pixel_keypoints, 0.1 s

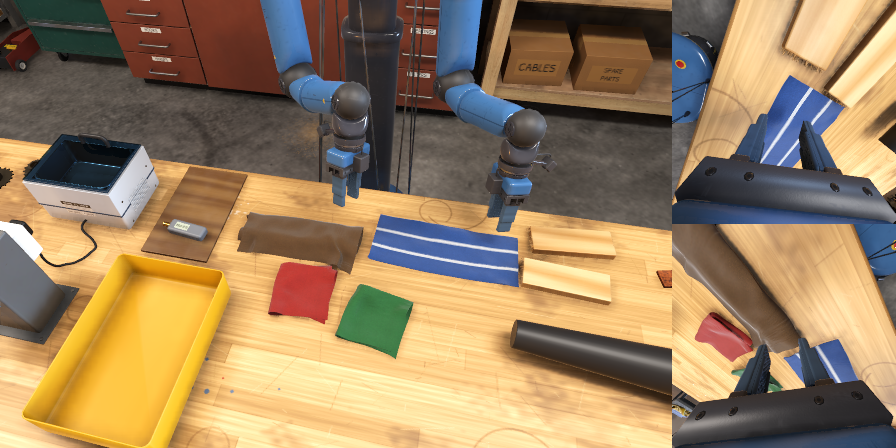R 23 -64 1093, -3 84 54, 64 -40 66, 40. L 369 -11 1081, -4 81 59, 12 59 -80, 45. Camera 1799, -4 -62 -78

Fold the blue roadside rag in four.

R497384487484464486505451487 L668425499662507496646480500
